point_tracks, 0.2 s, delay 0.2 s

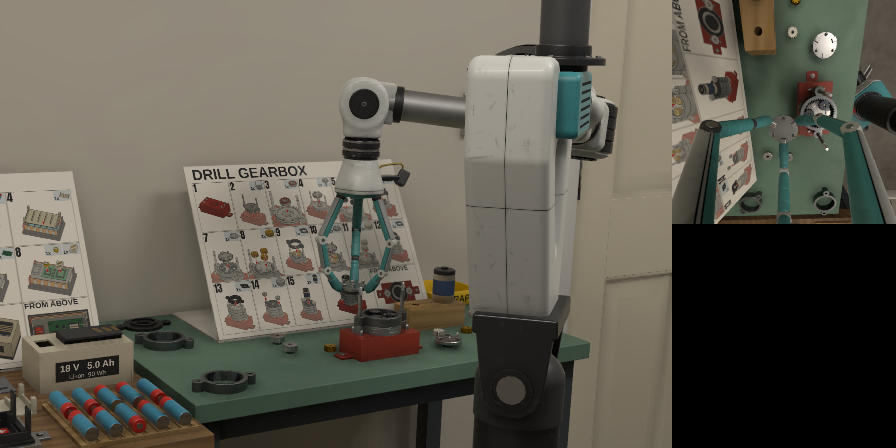R 29 95 1746, -5 98 17, -1 17 -98, 41, tips 0 -27 199, 22 13 199, -24 14 199. Base. Camera 500, 4 -98 -18
0: (357.0, 208.8, 1.725)
1: (353.1, 278.0, 1.776)
2: (353.2, 286.7, 1.716)
3: (0.000, -0.027, 0.199)
4: (0.022, 0.013, 0.199)
5: (-0.024, 0.014, 0.199)
base: (0.000, 0.000, 0.000)

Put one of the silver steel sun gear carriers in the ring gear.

0: (367.9, 189.5, 1.686)
1: (368.8, 262.3, 1.728)
2: (359.2, 267.7, 1.685)
3: (0.000, -0.021, 0.197)
4: (0.013, 0.008, 0.196)
5: (-0.015, 0.008, 0.197)
